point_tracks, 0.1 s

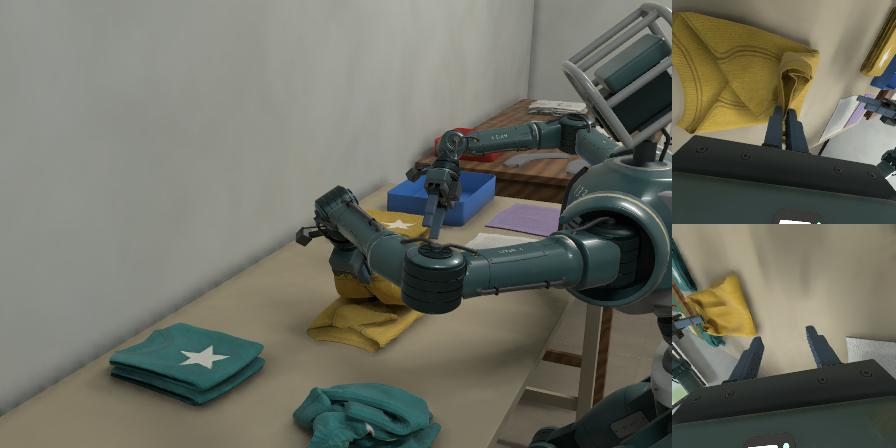R 213 9 1885, -27 91 -31, 31 39 86, 60. L 57 97 1593, 27 60 76, 34 -79 50, 6. Base. Camera 676, 0 -95 -30
0: (442.2, 179.1, 1.923)
1: (426.1, 219.9, 1.851)
2: (433.8, 233.7, 1.920)
10: (348.7, 237.0, 1.503)
11: (367.0, 268.3, 1.600)
12: (362.5, 279.7, 1.587)
base: (0.000, 0.000, 0.000)

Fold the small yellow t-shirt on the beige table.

0: (437.2, 184.1, 1.907)
1: (420.3, 224.5, 1.832)
2: (428.9, 239.1, 1.900)
10: (341.2, 254.6, 1.488)
11: (361.9, 280.6, 1.588)
12: (357.5, 293.1, 1.576)
